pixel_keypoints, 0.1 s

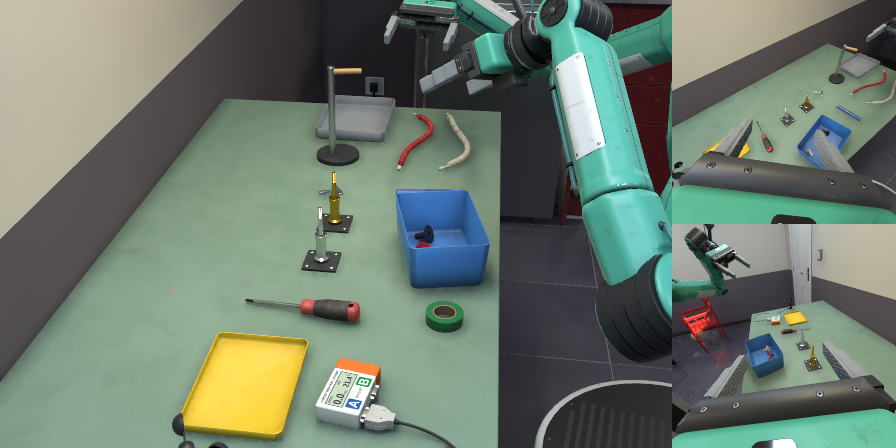R 163 -370 1625, -30 69 -65, -95 -17 26, 110. L 167 -199 1155, -61 24 75, 76 -9 65, 90. Camera 822, -2 -86 -51

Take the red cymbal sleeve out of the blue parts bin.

R593179500 L672244523638308519585298524
